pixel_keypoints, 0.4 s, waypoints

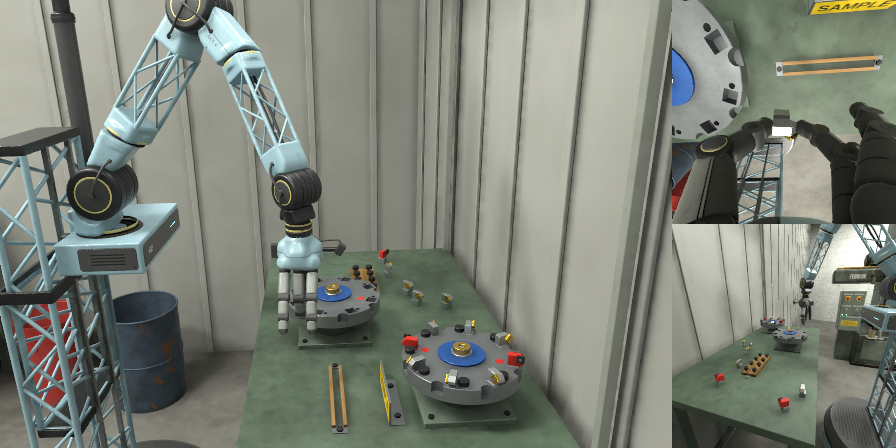R -76 188 1293, 3 95 31, -7 31 -95, 26, tips 0 -25 175, 30 94 176, 0 24 177, -30 103 173. Base. Camera 1595, -3 -95 -31

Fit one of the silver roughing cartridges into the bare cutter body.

R476525555480589547475598560t500522491i500500500m500466484r500500500 B500500500
